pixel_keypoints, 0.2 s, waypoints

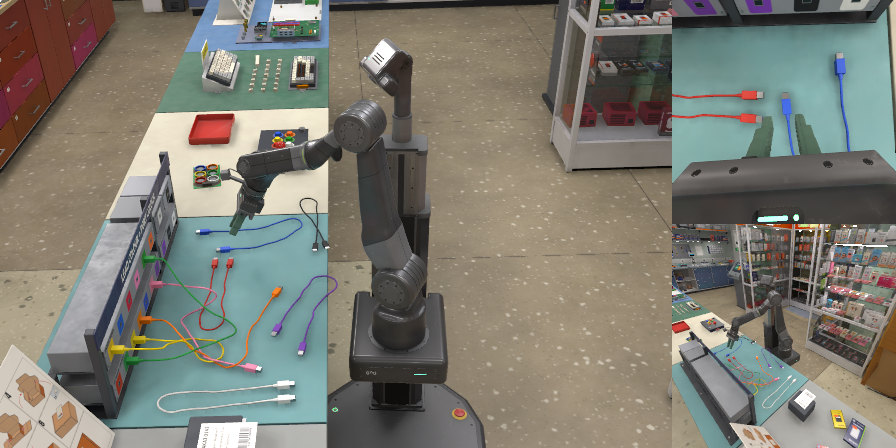R -290 10 2104, -45 78 44, -9 -53 84, 28. Base. Camera 1228, -3 -84 -54

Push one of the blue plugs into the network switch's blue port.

R413463507396520507396505507 B500500500
